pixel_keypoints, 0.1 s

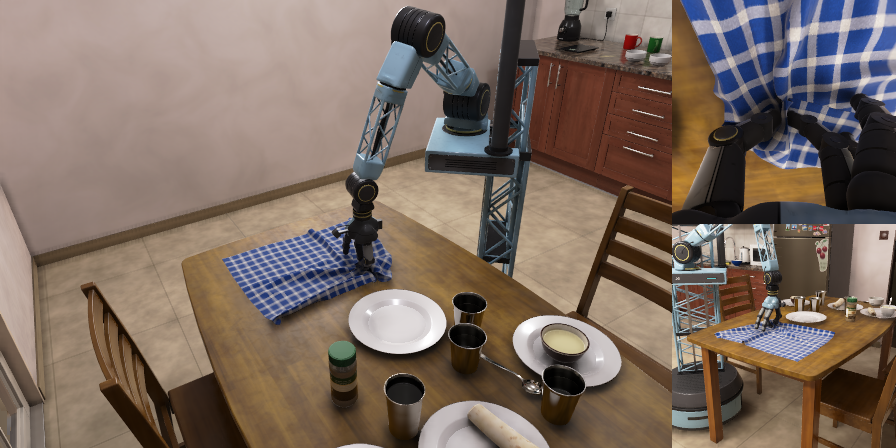R 91 128 1664, 5 86 51, -30 -47 83, 1, tips 0 -14 175, 30 95 176, 0 10 178, -30 96 176. Camera 968, -5 -87 -50

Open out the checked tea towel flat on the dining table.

R526512499528564492523552507t500479500i500519490m500522500r500522487
